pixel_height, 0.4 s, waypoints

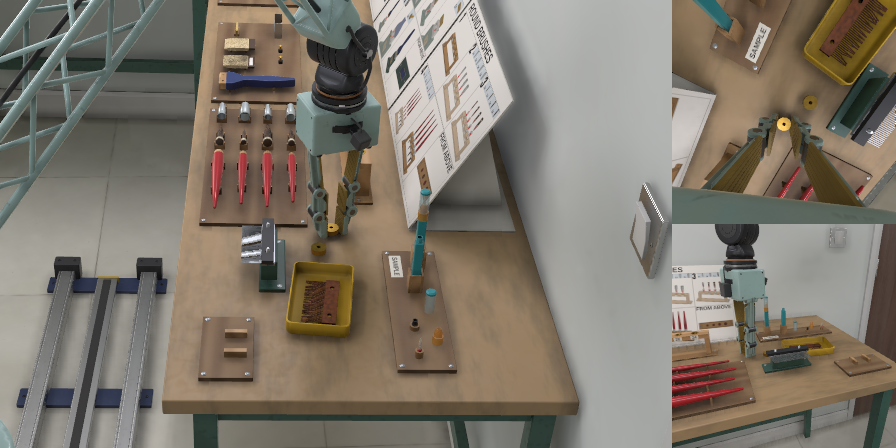R 47 1107 1601, 0 100 0, -92 0 -38, 25. Base. Camera 1136, 3 57 82, 100 -5 0

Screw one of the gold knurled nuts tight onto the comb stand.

R328198077500446499490 B500500500
